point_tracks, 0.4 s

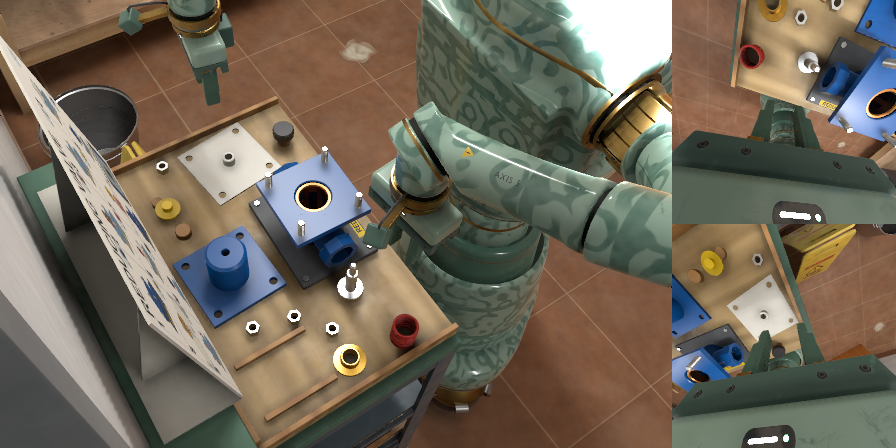R -191 -206 1012, -3 53 85, -38 -79 48, 37. L 89 28 894, -4 53 85, -64 -67 38, 27. Base. Camera 898, 4 -53 -84
0: (195.4, 21.9, 0.910)
1: (212.4, 98.2, 0.998)
2: (201.1, 71.6, 1.025)
10: (416.3, 192.6, 0.792)
11: (391.0, 232.2, 0.903)
12: (415.1, 256.5, 0.885)
base: (0.000, 0.000, 0.000)

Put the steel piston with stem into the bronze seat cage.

0: (195.1, 22.1, 0.910)
1: (212.2, 98.4, 0.998)
2: (200.9, 71.7, 1.026)
10: (392.0, 196.1, 0.789)
11: (369.7, 235.5, 0.900)
12: (393.4, 259.8, 0.882)
